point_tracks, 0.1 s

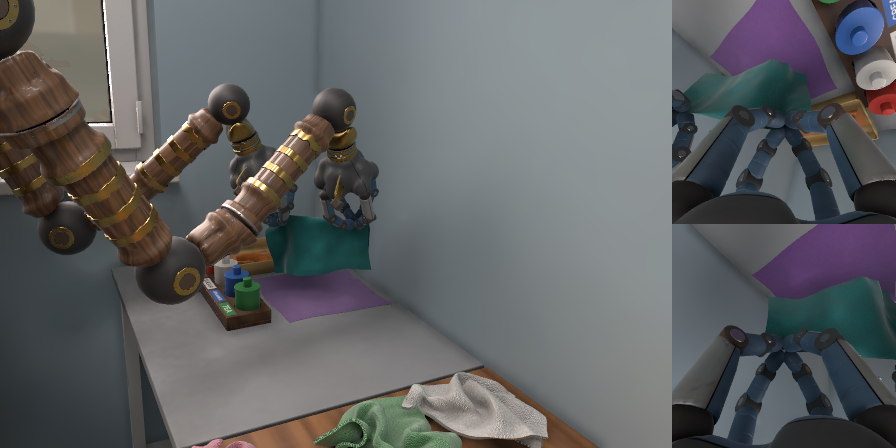R 40 -9 1265, 15 72 68, -58 -49 65, 8, tips 0 -15 175, 13 -2 174, -1 12 174, -12 0 173. L -129 -15 1295, 29 78 55, -77 53 -36, 6, tips 0 14 175, 12 2 175, -1 -11 174, -12 0 176. Base. Camera 1341, 3 -95 -30
0: (345.5, 176.4, 1.184)
1: (357.2, 222.0, 1.256)
2: (349.4, 215.8, 1.274)
3: (0.000, -0.015, 0.175)
4: (0.013, -0.002, 0.174)
5: (-0.001, 0.012, 0.174)
6: (-0.012, 0.000, 0.173)
10: (258.1, 171.9, 1.229)
11: (273.0, 219.6, 1.291)
12: (282.2, 213.5, 1.300)
13: (0.000, 0.014, 0.175)
14: (0.012, 0.002, 0.175)
15: (-0.001, -0.011, 0.174)
16: (-0.012, 0.000, 0.176)
base: (0.000, 0.000, 0.000)

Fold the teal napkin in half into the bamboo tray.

0: (346.9, 180.8, 1.154)
1: (358.7, 226.9, 1.227)
2: (353.7, 222.1, 1.240)
3: (0.000, -0.014, 0.174)
4: (0.008, 0.000, 0.171)
5: (0.000, 0.008, 0.171)
6: (-0.008, 0.000, 0.171)
10: (260.6, 174.0, 1.213)
11: (277.0, 221.8, 1.274)
12: (284.6, 217.2, 1.280)
13: (0.000, 0.011, 0.173)
14: (0.005, 0.000, 0.171)
15: (0.000, -0.005, 0.171)
16: (-0.004, 0.000, 0.171)
